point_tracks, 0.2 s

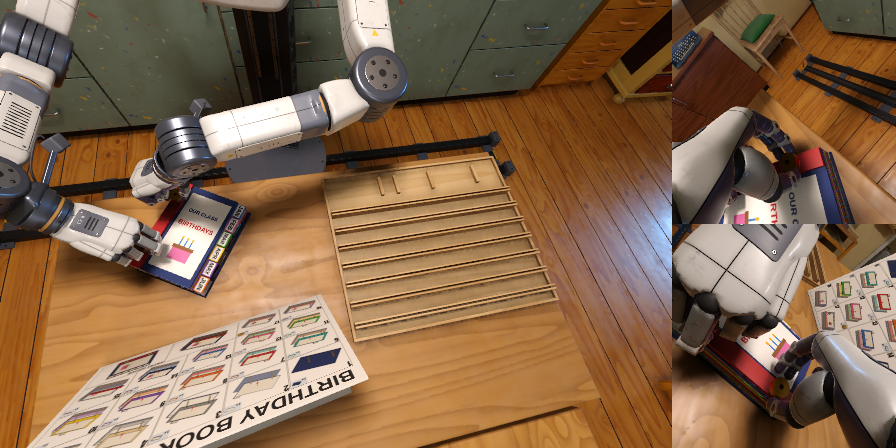R -375 38 593, -8 40 91, 98 20 0, 30, tips 15 24 125, 24 69 126, 6 70 125, -10 40 65, -21 39 59. L -335 -63 640, -7 41 91, 99 14 1, 17, tips 16 -29 124, 23 -61 125, 6 -62 125, -10 -40 59, -21 -39 53. Base. Camera 656, 8 -39 -92
0: (101.6, 216.7, 0.483)
1: (127.1, 240.0, 0.593)
2: (152.6, 245.3, 0.593)
3: (0.015, 0.024, 0.125)
4: (0.024, 0.069, 0.126)
5: (0.006, 0.070, 0.125)
6: (-0.010, 0.040, 0.065)
7: (-0.021, 0.039, 0.059)
10: (144.8, 157.9, 0.530)
11: (182.5, 193.8, 0.640)
12: (164.6, 191.2, 0.640)
13: (0.016, -0.029, 0.124)
14: (0.023, -0.061, 0.125)
15: (0.006, -0.062, 0.125)
16: (-0.010, -0.040, 0.059)
17: (-0.021, -0.039, 0.053)
base: (0.000, 0.000, 0.000)

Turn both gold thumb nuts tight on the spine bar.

0: (101.9, 217.4, 0.483)
1: (126.2, 244.4, 0.589)
2: (154.1, 242.0, 0.595)
3: (0.015, 0.025, 0.125)
6: (-0.010, 0.040, 0.066)
10: (144.9, 158.1, 0.530)
11: (177.5, 195.3, 0.638)
12: (169.4, 189.6, 0.642)
13: (0.016, -0.046, 0.119)
14: (0.022, -0.053, 0.122)
15: (0.006, -0.055, 0.122)
16: (-0.010, -0.041, 0.057)
17: (-0.021, -0.040, 0.052)
